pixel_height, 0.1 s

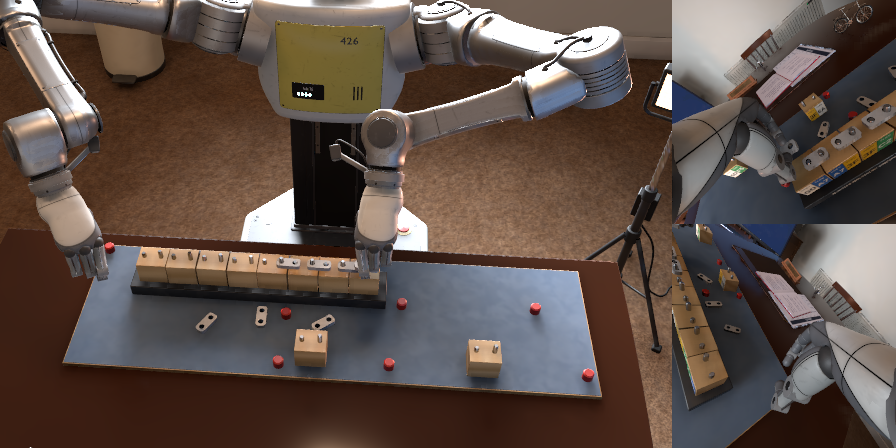R -393 979 833, 0 100 0, 51 0 -86, 14, tips 16 29 122, 18 72 124, 7 47 80, -11 44 71. L 59 1005 856, 0 100 -5, 12 5 99, 5, tips 17 -35 122, 19 -64 124, 7 -48 69, -11 -45 61. Base. Camera 1116, 0 72 69, 100 -1 0

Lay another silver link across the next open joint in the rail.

R095265136500500500501t500500500i500500500m500500500r500500499 L335259117500498500495t500493498i501506497m500500499 B500500500
